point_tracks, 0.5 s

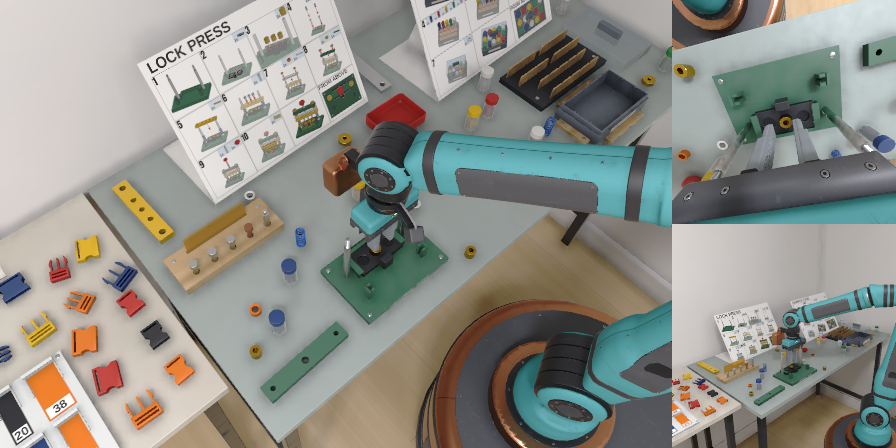R 79 25 1015, 0 54 84, -76 55 -35, 25. Camera 949, 0 -54 -84
0: (384.9, 198.1, 0.914)
1: (389.1, 229.9, 1.023)
2: (370.4, 244.3, 1.007)

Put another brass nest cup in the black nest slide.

0: (445.8, 214.1, 0.879)
1: (444.1, 242.3, 0.991)
2: (430.5, 265.9, 0.967)
